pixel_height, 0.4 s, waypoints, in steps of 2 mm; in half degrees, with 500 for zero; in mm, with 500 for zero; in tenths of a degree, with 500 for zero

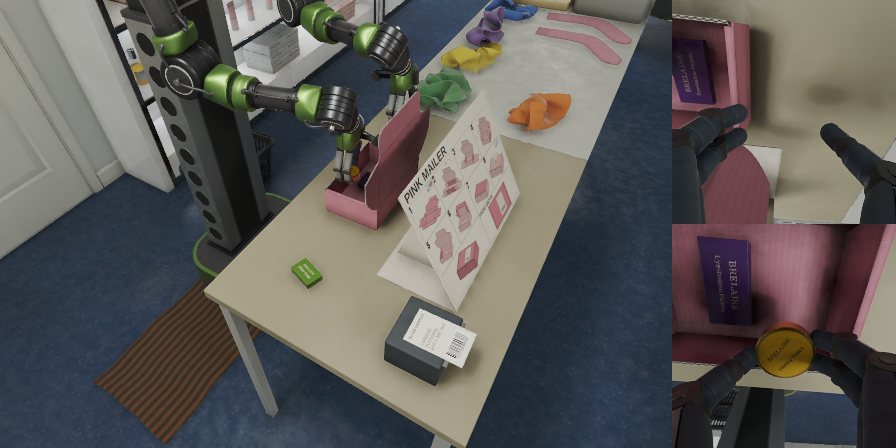R -2 738 877, -2 100 0, -37 0 -93, 43, tips 0 -30 145, 12 30 147, -12 30 147. L 149 699 1040, 9 99 -6, 52 0 85, 64, tips 0 41 146, 12 -39 147, -12 -40 147. Base. Camera 1597, -4 73 68, 100 5 0

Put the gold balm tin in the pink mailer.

R351189394500500500486t500511498i500490497m500492499 L403116449501500500501t500500500i500501500m500500500
